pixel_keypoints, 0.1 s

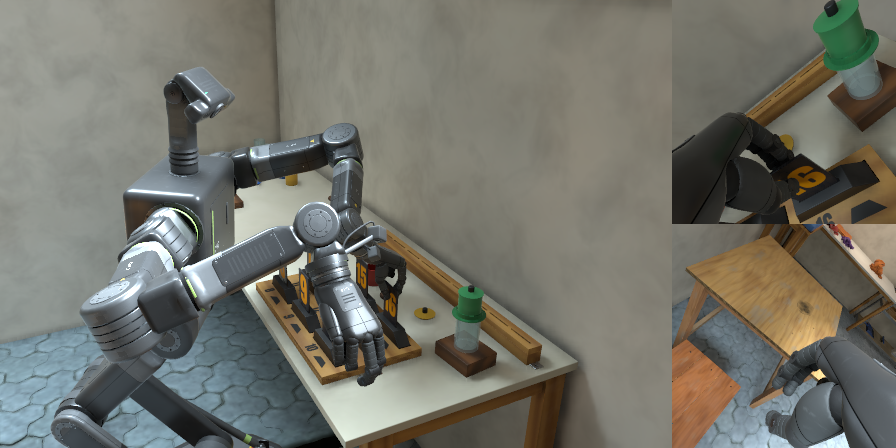R 36 218 907, 1 92 40, 50 34 -79, 23, tips 15 28 124, 23 65 125, 7 66 126, -10 40 66, -22 39 59. L 131 165 1435, 6 91 42, -90 23 -37, 2, tips 15 -37 125, 24 -54 126, 6 -55 126, -10 -42 56, -22 -41 51. Base. Camera 850, -1 -92 -40

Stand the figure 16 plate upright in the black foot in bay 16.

R523610500514701502531726498t500499500m500500500r500500499l500500499 L552534500549602499558598501t500503500i500498500m500498500r500501500l500500500 B500500500
